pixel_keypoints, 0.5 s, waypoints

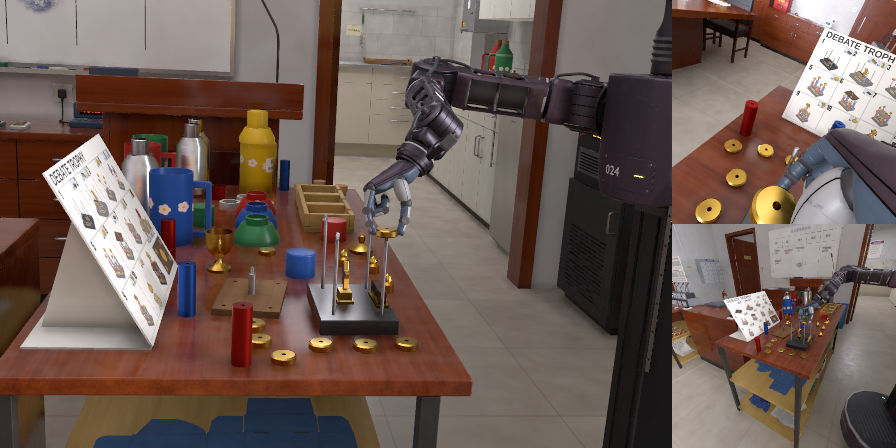R 80 7 1312, 0 99 -14, -99 -2 -15, 20, tips 13 15 104, 13 59 105, 5 38 55, -8 36 48, -19 35 44. Base. Camera 1245, 5 -97 -23

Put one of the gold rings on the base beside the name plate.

R547406502555515501540515503t500506499i501494499m500500500r500500500l501499500 B500501500
